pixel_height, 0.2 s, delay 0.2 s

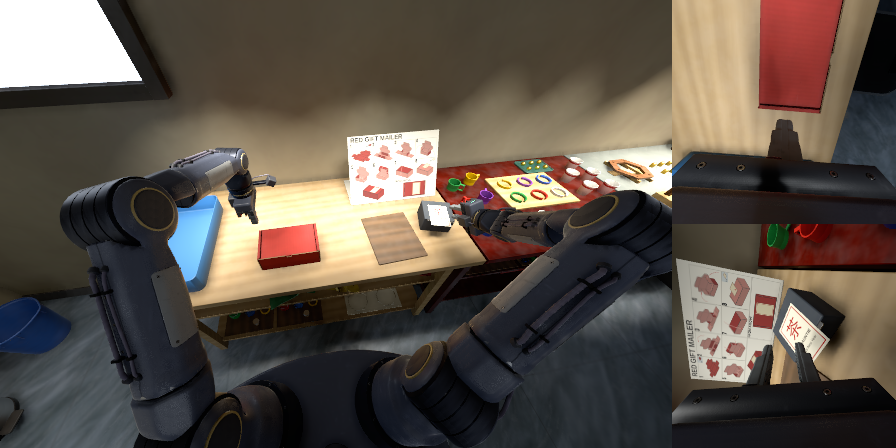R 434 588 573, -14 57 81, 35 79 -50, 28. L -272 552 501, 0 100 0, 17 0 -98, 0. Base. Head -9 49. Camera 741, 0 75 66, 100 0 0

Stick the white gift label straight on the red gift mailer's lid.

R450218127525509514497 L254219189 B500500500
